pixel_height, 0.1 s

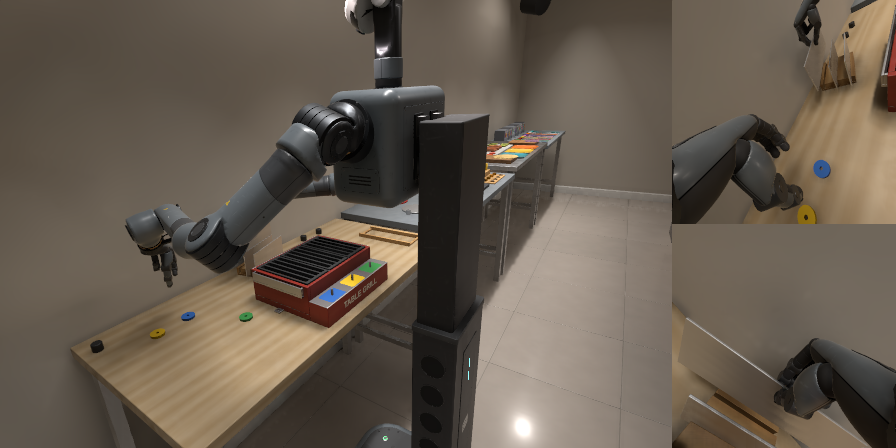R -381 491 1384, -8 100 3, -92 -8 39, 0, tips 16 39 123, 24 53 125, 6 54 123, -14 42 56. L -521 488 992, 0 100 0, 32 -1 -95, 52, tips 17 -12 124, 27 -81 125, 6 -81 124, -13 -40 66. Base. Camera 656, -2 33 94, 100 6 0

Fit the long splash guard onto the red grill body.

R247217212500506500500t505529486i499482492m500488493r500500500 L169276169500500500501t500500500i500500500m500500500r500500500 B500500500
